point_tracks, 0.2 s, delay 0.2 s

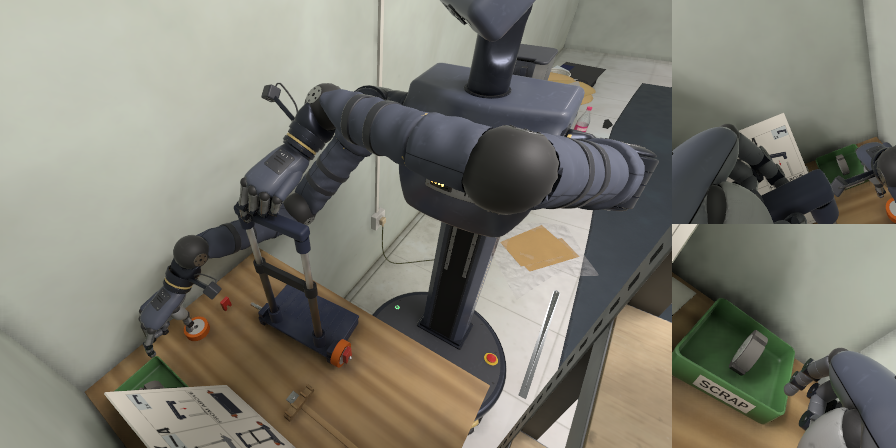R -376 264 819, -5 78 62, -67 44 -60, 50, tips 15 2 124, 15 91 125, 6 43 74, -10 40 66, -21 39 60. L -145 -21 645, -31 68 66, 55 -44 71, 9, tips 17 -32 122, 15 -66 125, 6 -45 63, -10 -43 56, -22 -42 51. Base. Camera 1545, -6 -73 -68
0: (156.0, 305.2, 0.745)
1: (184.0, 329.5, 0.840)
2: (155.0, 348.7, 0.799)
3: (0.015, 0.002, 0.124)
4: (0.015, 0.091, 0.125)
5: (0.006, 0.043, 0.074)
6: (-0.010, 0.040, 0.066)
7: (-0.021, 0.039, 0.060)
10: (266.8, 157.6, 0.566)
11: (259.9, 207.9, 0.655)
12: (248.5, 214.6, 0.635)
13: (0.017, -0.032, 0.122)
14: (0.015, -0.066, 0.125)
15: (0.006, -0.045, 0.063)
16: (-0.010, -0.043, 0.056)
17: (-0.022, -0.042, 0.051)
base: (0.000, 0.000, 0.000)

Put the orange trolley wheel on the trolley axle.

0: (174.9, 294.0, 0.786)
1: (201.3, 310.1, 0.893)
2: (174.9, 328.0, 0.859)
3: (0.016, 0.003, 0.124)
5: (0.007, 0.043, 0.074)
10: (266.1, 164.1, 0.572)
11: (258.7, 214.1, 0.659)
12: (250.9, 218.9, 0.645)
13: (0.020, -0.069, 0.104)
14: (0.024, -0.022, 0.101)
16: (-0.011, -0.043, 0.056)
17: (-0.021, -0.042, 0.051)
